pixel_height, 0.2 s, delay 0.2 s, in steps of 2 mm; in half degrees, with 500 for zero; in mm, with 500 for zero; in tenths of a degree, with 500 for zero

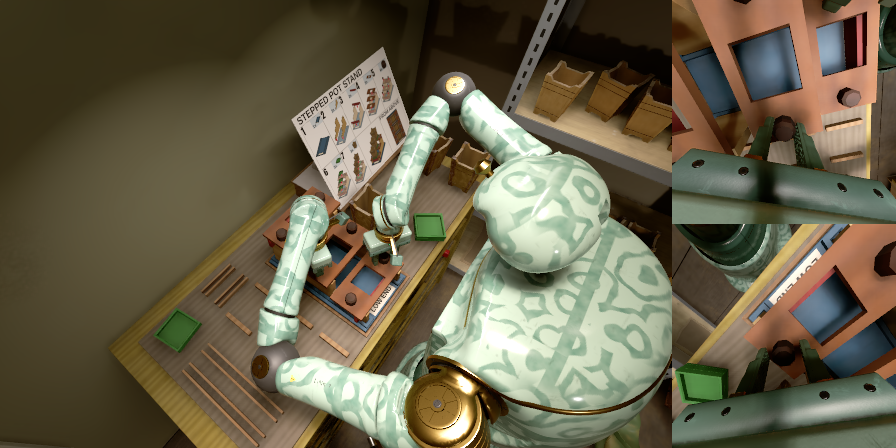R 104 841 475, 0 100 0, -93 0 -36, 43. L -73 789 425, 0 100 0, 40 0 -91, 29. Base. Camera 1739, -2 82 57, 100 3 0

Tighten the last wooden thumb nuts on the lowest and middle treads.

R383256449 L315265475500501500515 B500500500
